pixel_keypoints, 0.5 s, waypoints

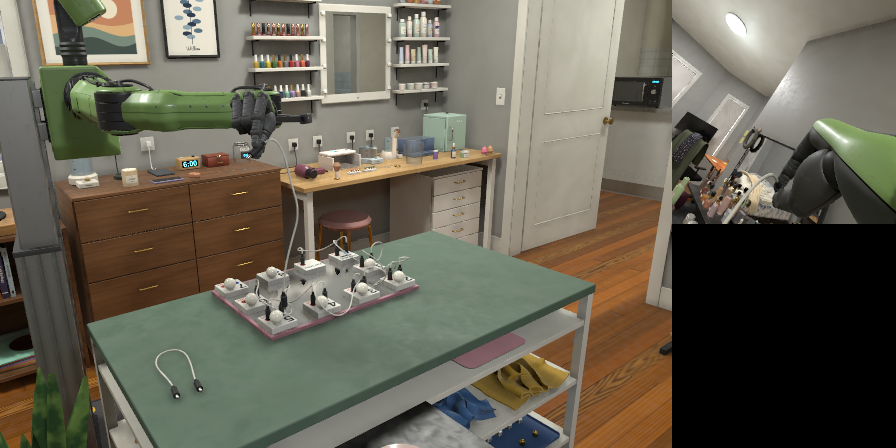R -122 -122 831, 4 82 -58, -7 -57 -82, 0, tips 13 37 125, 16 59 126, 7 44 65, -10 42 58. Base. Camera 1415, -2 -96 -29

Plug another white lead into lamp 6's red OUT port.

R409309474424391471418379471t501509498i501491498m500500500r500500500 B500500500
